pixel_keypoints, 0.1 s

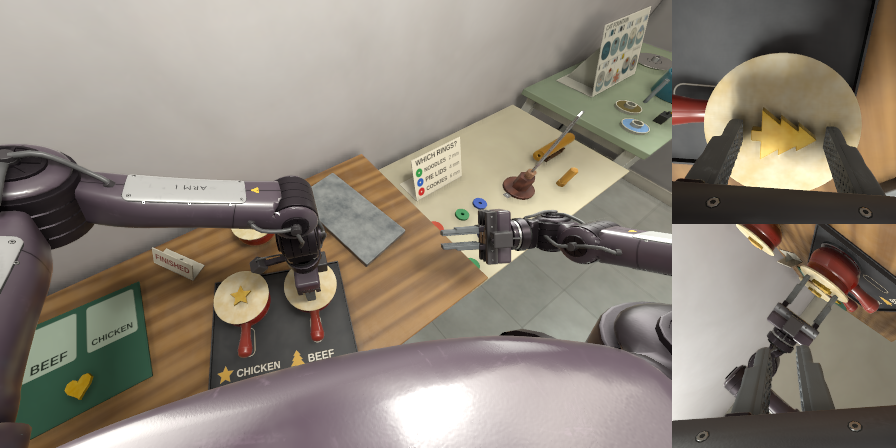R 245 34 582, -99 8 14, 10 99 14, 19. L -64 138 633, 0 55 83, -19 -82 54, 64. Base. Camera 688, 0 -56 -83

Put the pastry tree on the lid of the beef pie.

R668515500609509500610535500 L467550495470558499475612493 B500500500
